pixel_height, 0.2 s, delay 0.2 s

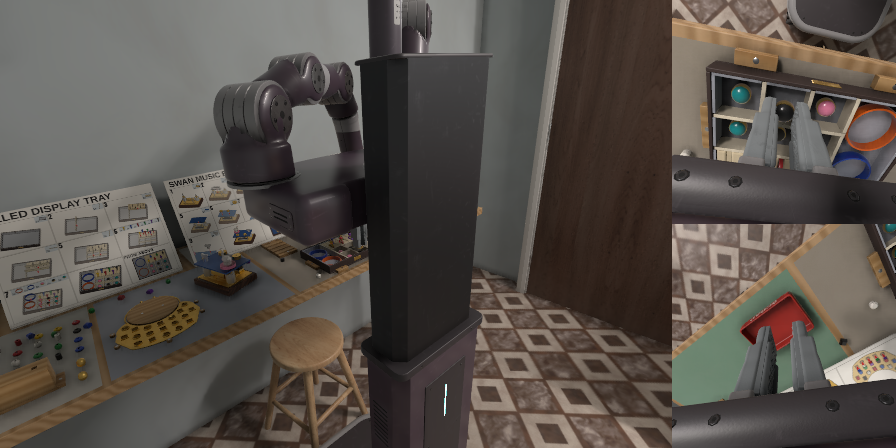R 225 319 1116, 1 100 1, -98 1 -22, 18. L 42 450 989, 0 100 -1, -78 -1 -63, 17. Base. Camera 497, -3 36 93, 100 7 0

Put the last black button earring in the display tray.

R409186177 L359244035500500500492 B500500500
